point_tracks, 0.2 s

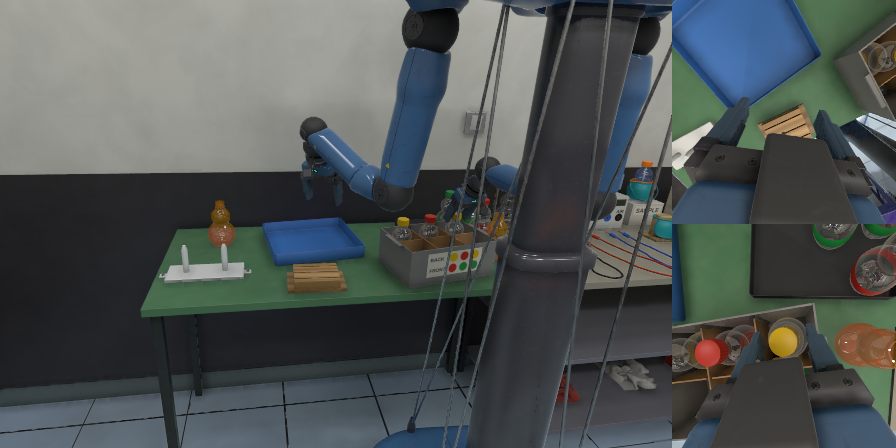R 403 -26 1479, -22 62 76, 93 -11 35, 60. L -37 -82 1360, 11 81 58, 88 19 -43, 94. Base. Camera 636, 3 -94 -35
0: (471.4, 191.3, 1.388)
1: (445.2, 216.4, 1.464)
2: (465.0, 214.1, 1.493)
10: (317.6, 162.0, 1.291)
11: (339.3, 199.5, 1.336)
12: (307.1, 193.5, 1.385)
base: (0.000, 0.000, 0.000)

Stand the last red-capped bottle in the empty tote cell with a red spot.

0: (472.5, 185.0, 1.382)
1: (446.1, 210.6, 1.458)
2: (466.0, 208.4, 1.487)
10: (317.7, 162.0, 1.291)
11: (339.3, 199.5, 1.336)
12: (307.2, 193.5, 1.385)
